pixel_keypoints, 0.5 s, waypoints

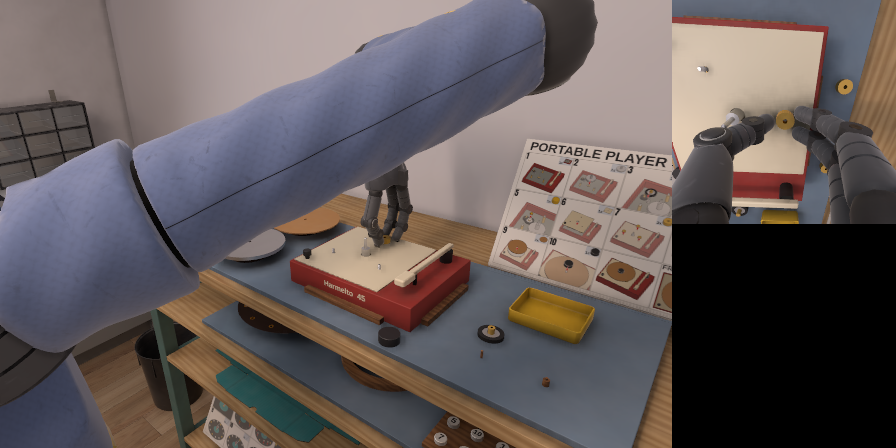R 109 22 1020, 3 92 39, 66 -31 69, 24, tips 0 -24 177, 15 22 178, -15 22 178. Base. Camera 506, -3 -92 -39

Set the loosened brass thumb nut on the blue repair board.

R549437501543518505552510497t500506500i500495500m500494500 B500500500
